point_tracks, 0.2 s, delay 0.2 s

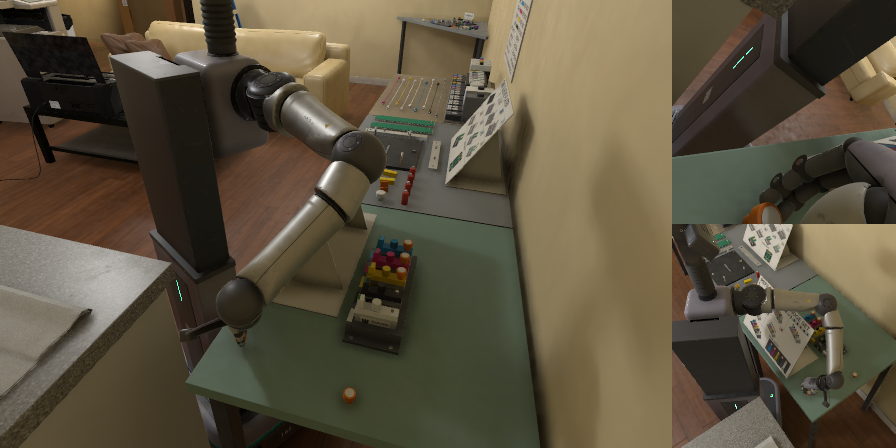R -182 212 780, -3 83 56, -24 -55 80, 14, tips 13 24 104, 20 51 105, 6 51 106, -8 34 49. Base. Camera 1465, 2 -83 -56
0: (232.5, 287.1, 0.713)
1: (240.0, 340.7, 0.766)
2: (239.1, 327.1, 0.793)
3: (0.013, 0.024, 0.104)
4: (0.020, 0.051, 0.105)
5: (0.006, 0.051, 0.106)
6: (-0.008, 0.034, 0.049)
base: (0.000, 0.000, 0.000)

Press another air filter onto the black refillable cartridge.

0: (280.6, 255.1, 0.702)
1: (282.9, 309.1, 0.761)
2: (284.1, 301.4, 0.777)
3: (0.015, 0.044, 0.097)
4: (0.018, 0.042, 0.102)
5: (0.005, 0.040, 0.101)
6: (-0.008, 0.036, 0.047)
